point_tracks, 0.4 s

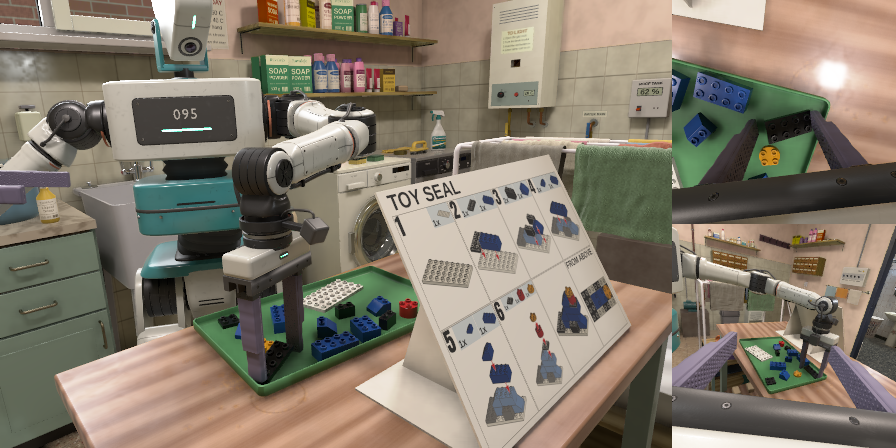R -439 -56 676, 99 0 13, 13 24 -96, 128. L -83 185 638, 4 97 25, -51 23 -83, 74. Base. Camera 358, -4 -97 -25
0: (-50.0, 184.7, 0.660)
1: (61.6, 178.1, 0.747)
2: (11.3, 194.6, 0.605)
10: (269.9, 274.3, 0.609)
11: (254.2, 371.7, 0.599)
12: (295.5, 340.1, 0.677)
base: (0.000, 0.000, 0.000)

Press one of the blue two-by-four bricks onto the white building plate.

0: (-50.2, 185.3, 0.659)
1: (61.5, 178.7, 0.746)
2: (11.2, 195.5, 0.604)
10: (270.6, 280.3, 0.611)
11: (255.5, 377.1, 0.603)
12: (296.4, 344.4, 0.680)
